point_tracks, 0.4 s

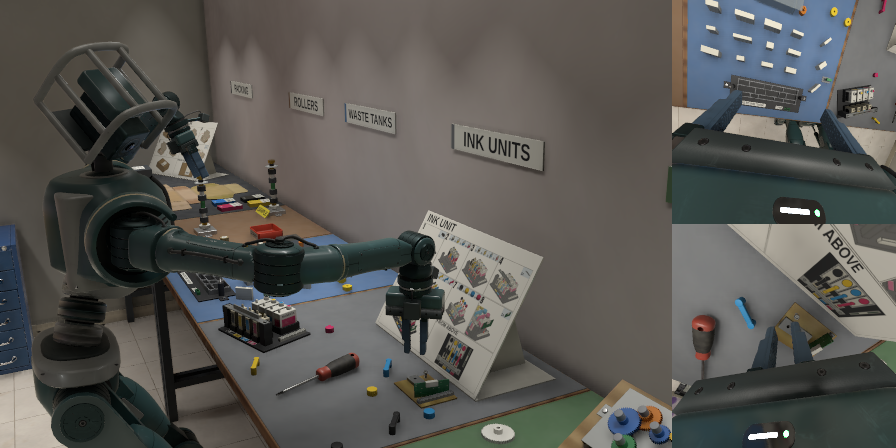R 160 248 1457, 3 96 27, 96 5 -27, 20. L -379 -141 2013, 40 89 23, 37 8 -93, 110. Base. Camera 703, -4 -96 -27
0: (414.3, 290.1, 1.425)
1: (404.4, 345.0, 1.463)
2: (424.2, 346.9, 1.452)
10: (179.5, 132.8, 1.986)
11: (203.3, 172.6, 1.953)
12: (194.4, 172.0, 2.074)
base: (0.000, 0.000, 0.000)

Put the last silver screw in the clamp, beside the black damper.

0: (423.6, 291.9, 1.417)
1: (413.8, 347.5, 1.453)
2: (434.0, 348.6, 1.445)
10: (179.5, 132.7, 1.986)
11: (203.4, 172.5, 1.953)
12: (194.5, 171.9, 2.074)
